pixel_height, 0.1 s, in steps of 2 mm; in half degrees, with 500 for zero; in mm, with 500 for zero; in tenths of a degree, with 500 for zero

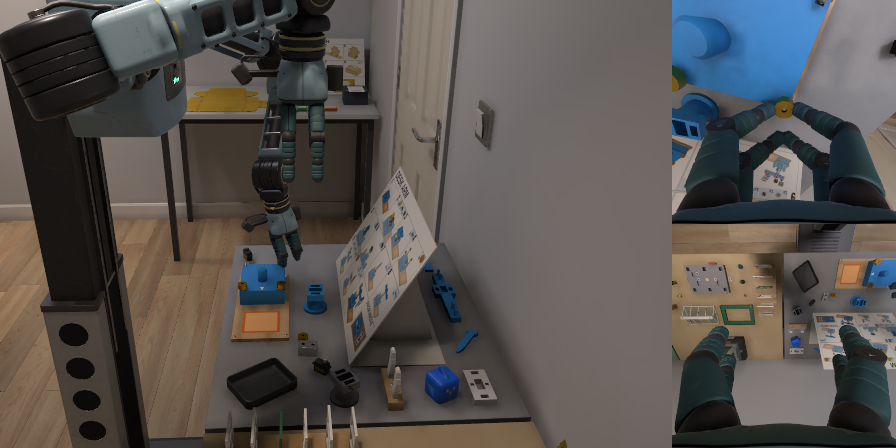R -41 280 808, 0 100 0, -7 0 100, 112, tips 19 -66 131, 19 66 131, -19 66 131, -19 -66 131. L -100 706 1294, 16 98 6, -35 0 94, 13, tips 19 15 130, 19 -15 130, -19 -5 130, -19 4 130. Base. Camera 1572, 1 43 90, 100 -2 0

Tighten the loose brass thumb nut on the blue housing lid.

R301155646 L288256433500519500487t499475487i502538473m500535472r500465471 B500500500
